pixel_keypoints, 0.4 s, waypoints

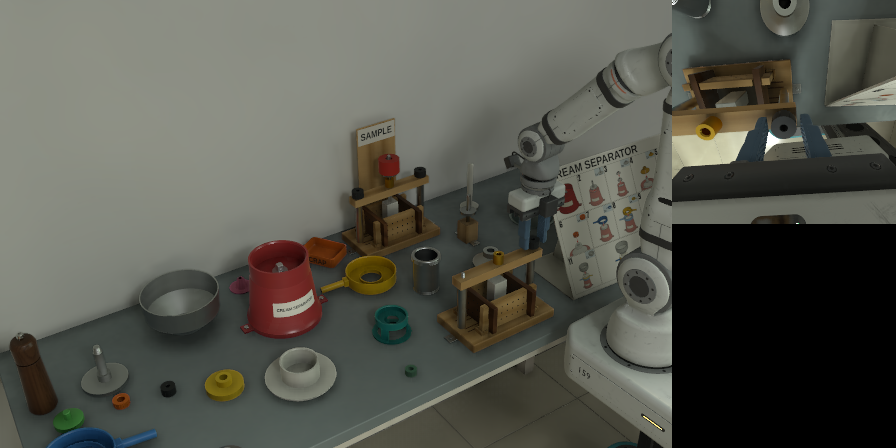R 406 32 1630, 6 85 52, 86 -30 41, 37. Base. Camera 1065, -6 -85 -52

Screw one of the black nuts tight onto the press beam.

R699444500696532492693510507 B500500500
